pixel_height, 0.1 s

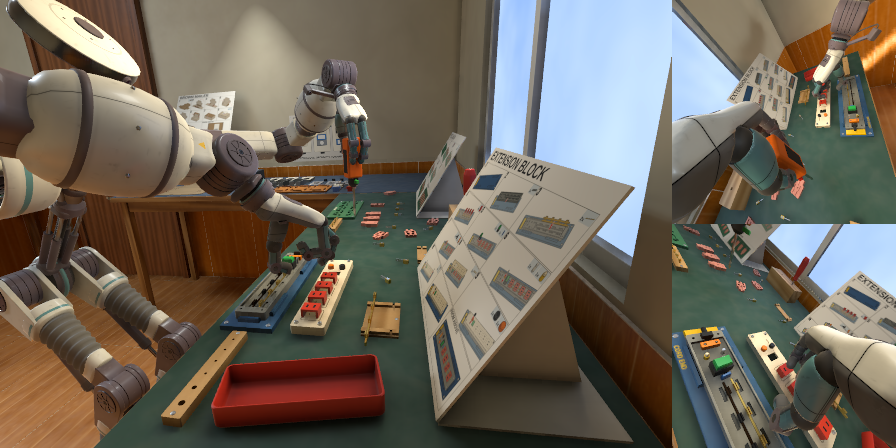R -77 272 631, 4 100 0, 94 -4 33, 32, tips 24 22 136, 24 94 137, 9 54 93. L 37 88 955, -1 100 0, -36 -1 93, 36, tips 21 -29 153, 30 -85 154, 6 -86 154. Base. Camera 329, -2 28 96, 100 6 0

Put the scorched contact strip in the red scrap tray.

R296268056501473500501t501500500i500500500m500500500 L350155242500500500485t502469491i499519495m500511496 B500500500
